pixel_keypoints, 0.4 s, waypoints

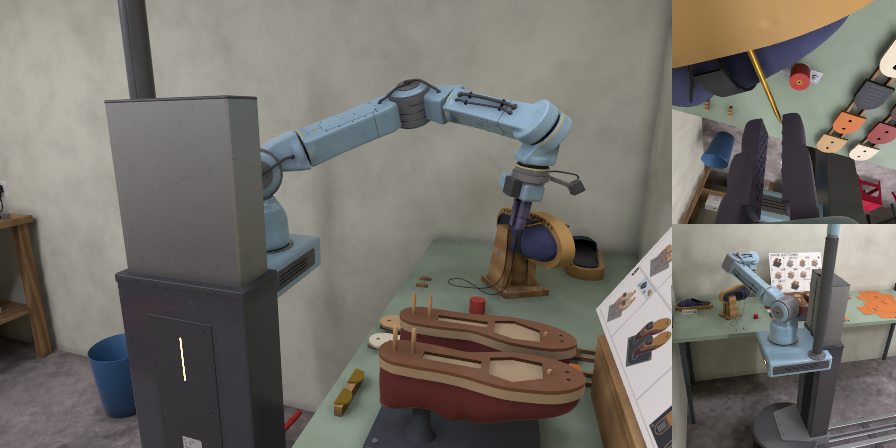R 374 -2 916, -7 93 35, 13 36 -92, 12. Base. Camera 1222, -2 -97 -24

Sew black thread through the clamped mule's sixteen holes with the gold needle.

R714406504698488505707496505 B500500500
